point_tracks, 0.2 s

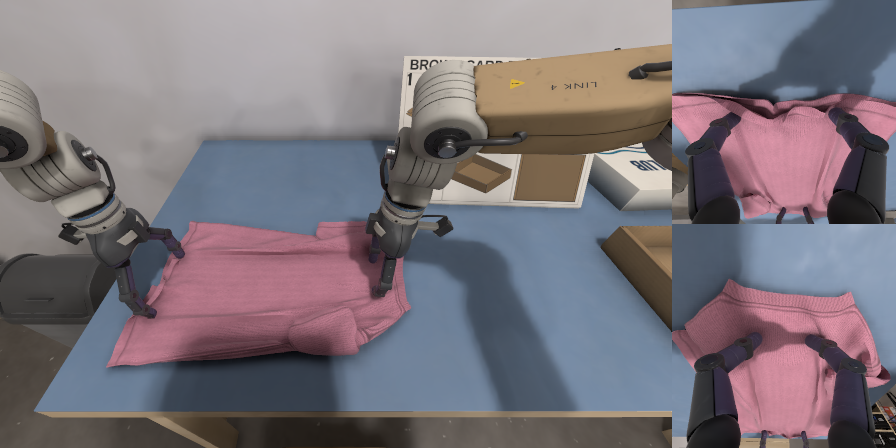R 70 85 517, -14 70 70, 0 71 -71, 50, tips 0 -34 146, 0 33 147. L -298 97 507, 14 70 70, 1 -71 70, 104, tips 0 61 146, 0 -60 146. Base. Head 0 45. Camera 1244, 0 -70 -71
0: (393.6, 224.1, 0.433)
1: (372.5, 255.5, 0.542)
2: (376.3, 288.2, 0.493)
3: (0.000, -0.034, 0.146)
4: (0.000, 0.033, 0.147)
10: (117.7, 232.0, 0.423)
11: (177.4, 251.0, 0.551)
12: (147.2, 311.7, 0.463)
13: (0.000, 0.061, 0.146)
14: (0.000, -0.060, 0.146)
base: (0.000, 0.000, 0.000)
head: (0.002, 0.786)

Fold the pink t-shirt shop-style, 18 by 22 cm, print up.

0: (394.3, 225.6, 0.436)
1: (373.6, 256.5, 0.545)
2: (377.6, 289.8, 0.494)
3: (0.000, -0.035, 0.146)
4: (0.000, 0.033, 0.146)
10: (114.2, 233.8, 0.424)
11: (173.9, 252.6, 0.551)
12: (143.9, 312.3, 0.465)
13: (0.000, 0.060, 0.147)
14: (0.000, -0.058, 0.147)
